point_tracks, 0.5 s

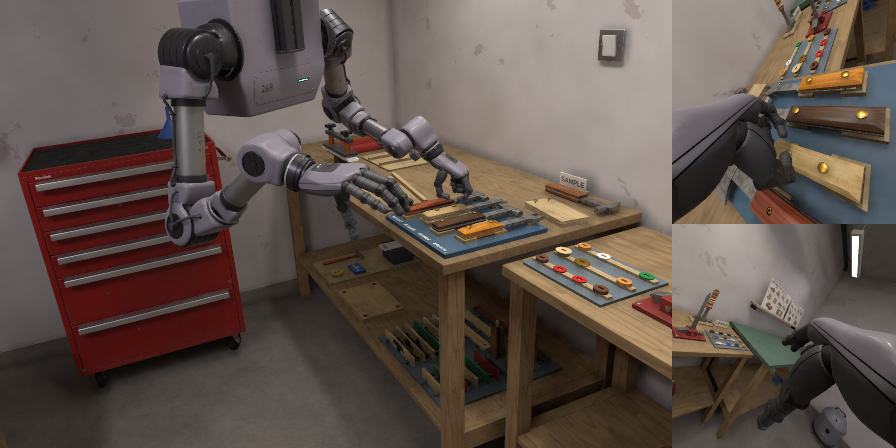R 70 -9 914, 60 79 11, 68 -43 -60, 96, tips 15 -12 123, 26 105 124, 5 106 125, -16 106 122, -40 102 103. L 336 -66 1574, 8 93 36, -92 -7 38, 10, tips 15 -29 108, 22 -64 110, 5 -44 73, -11 -40 66, -27 -38 60. Base. Camera 606, -8 -93 -36
0: (333.8, 159.1, 0.901)
1: (352.8, 232.0, 0.949)
2: (403.4, 201.7, 0.880)
3: (0.015, -0.012, 0.123)
4: (0.026, 0.105, 0.124)
5: (0.005, 0.106, 0.125)
6: (-0.016, 0.106, 0.122)
7: (-0.040, 0.102, 0.103)
10: (452.6, 158.9, 1.531)
11: (447.5, 199.5, 1.580)
12: (458.2, 200.0, 1.568)
13: (0.015, -0.029, 0.108)
14: (0.022, -0.064, 0.110)
15: (0.005, -0.044, 0.073)
16: (-0.011, -0.040, 0.066)
17: (-0.027, -0.038, 0.060)
base: (0.000, 0.000, 0.000)

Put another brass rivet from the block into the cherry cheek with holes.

0: (334.0, 159.0, 0.901)
1: (353.0, 232.0, 0.949)
2: (403.6, 201.6, 0.879)
10: (494.0, 152.0, 1.554)
11: (487.6, 192.2, 1.604)
12: (498.5, 192.7, 1.592)
13: (0.015, -0.028, 0.108)
16: (-0.012, -0.041, 0.066)
17: (-0.027, -0.038, 0.059)
